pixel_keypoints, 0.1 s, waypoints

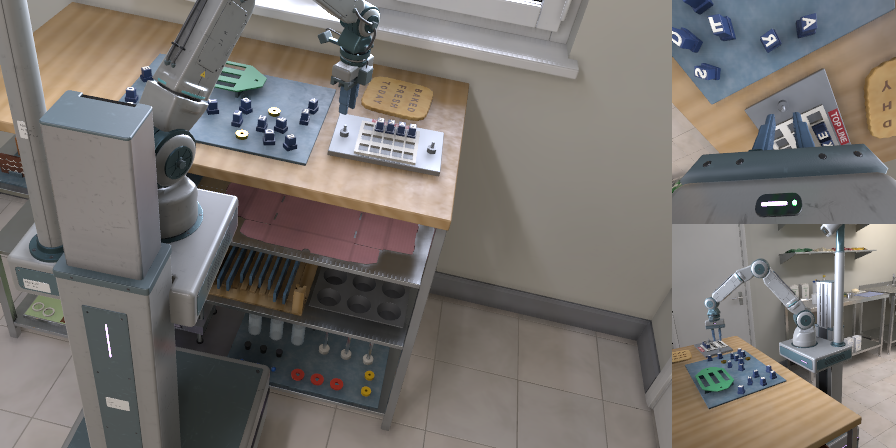R 27 -281 1675, -11 75 65, 53 -51 68, 25. Base. Camera 971, 11 -75 -65

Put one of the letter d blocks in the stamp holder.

R490258488477330490491321487 B500500500
